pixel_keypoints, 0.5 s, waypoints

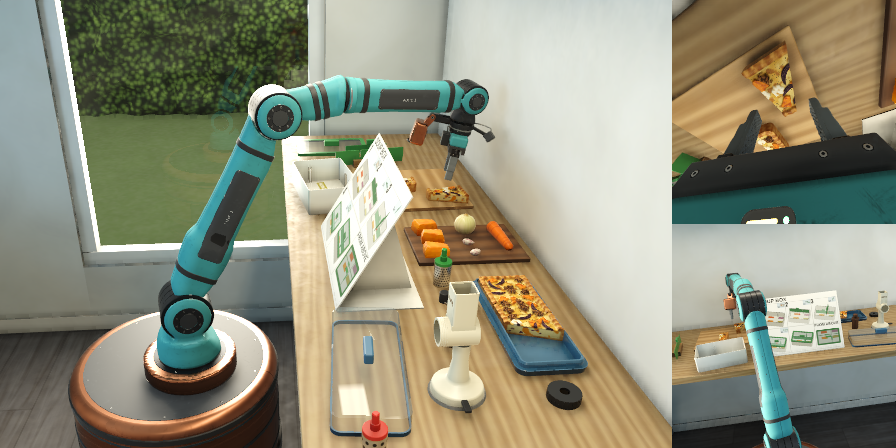R 327 -153 1867, -19 88 43, -12 41 -90, 65. Base. Camera 761, 1 -90 -43

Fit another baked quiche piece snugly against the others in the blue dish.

R619387516606436514612452515 B500500500
